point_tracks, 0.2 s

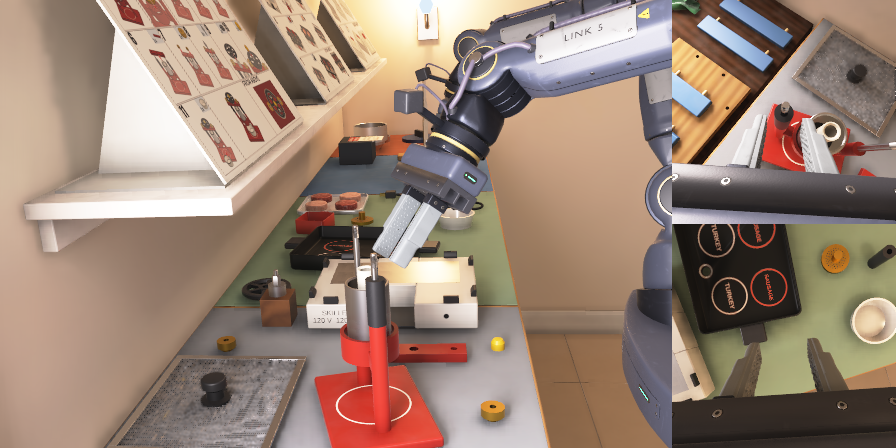R 213 -137 1484, -23 89 39, 40 -28 87, 44. L 65 29 826, -52 86 0, -39 -24 89, 32. Base. Camera 500, -7 -96 -28
0: (458.3, 98.3, 1.437)
1: (436.1, 158.4, 1.456)
2: (444.8, 151.9, 1.512)
10: (447.8, 157.8, 0.826)
11: (382.1, 243.1, 0.849)
12: (403.6, 255.5, 0.803)
base: (0.000, 0.000, 0.000)

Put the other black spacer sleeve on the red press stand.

0: (456.7, 110.4, 1.490)
1: (430.6, 166.2, 1.512)
2: (439.2, 159.7, 1.568)
10: (458.8, 132.0, 0.817)
11: (394.7, 220.2, 0.843)
12: (416.3, 231.4, 0.796)
